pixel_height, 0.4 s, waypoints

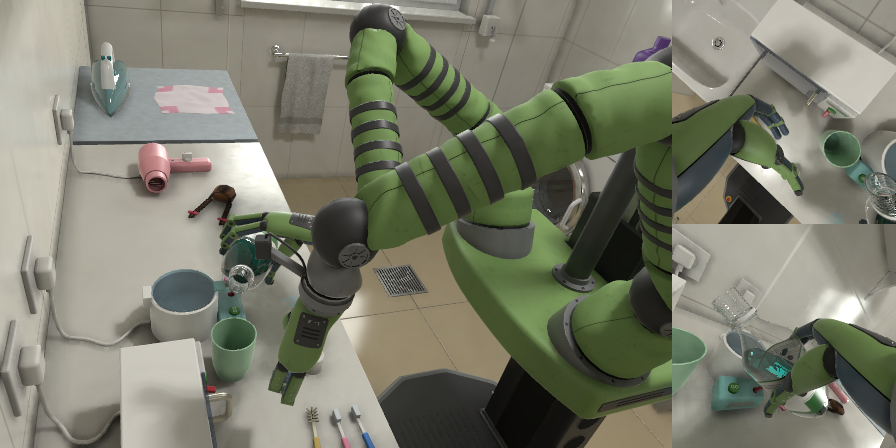R -57 597 720, -49 86 14, -85 -51 13, 80, tips 15 -1 147, 23 94 145, 6 94 145. L 20 566 520, -7 78 62, 9 -62 78, 73, tips 15 3 145, 23 -85 144, 6 -85 143. Camera 704, 8 56 82, 99 -15 0

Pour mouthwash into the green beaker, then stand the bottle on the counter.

R251256131461500501485t501524502i499476497m500486498 L313337177500500500501t500500500i500500500m500499500
